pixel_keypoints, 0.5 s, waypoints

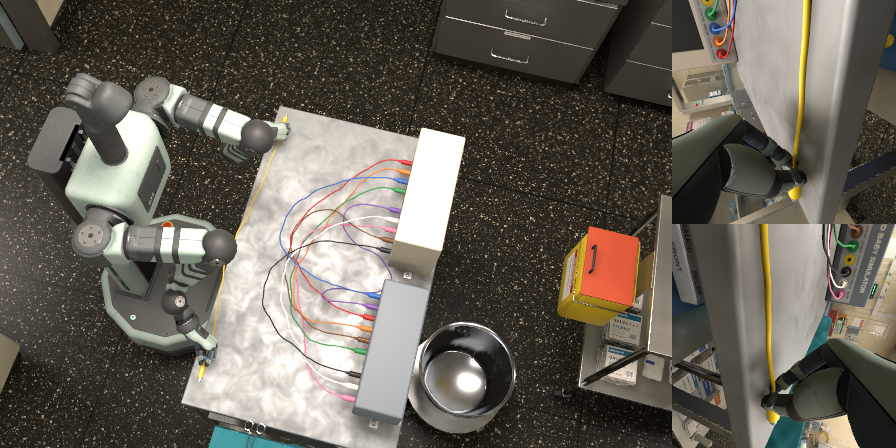R -366 384 2012, -16 91 38, 98 20 -6, 0, tips 12 31 105, 13 47 106, 6 36 62, -8 34 55. L -172 -303 2301, 15 -36 92, -97 -24 7, 0, tips 13 -31 105, 13 -48 107, 6 -36 62, -8 -33 55. Base. Camera 2026, 2 -38 -92

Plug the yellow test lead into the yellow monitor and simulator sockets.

R372649500364702500374705500t501506498i502491497m500500497r500501497 L437371500442356500448358500t500493498i501509498m500500498r500500498 B501500500
